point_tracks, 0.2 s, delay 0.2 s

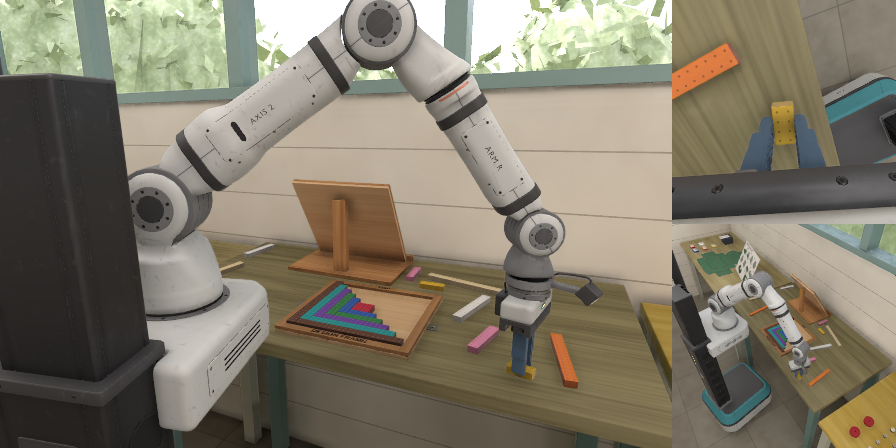R 303 226 728, 2 97 24, -63 20 -75, 19. Base. Camera 440, -2 -97 -24
0: (526.8, 292.7, 0.700)
1: (524.4, 356.2, 0.743)
2: (516.8, 366.6, 0.714)
base: (0.000, 0.000, 0.000)

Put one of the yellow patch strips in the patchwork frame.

0: (487.0, 265.2, 0.753)
1: (484.8, 328.0, 0.789)
2: (481.0, 332.6, 0.773)
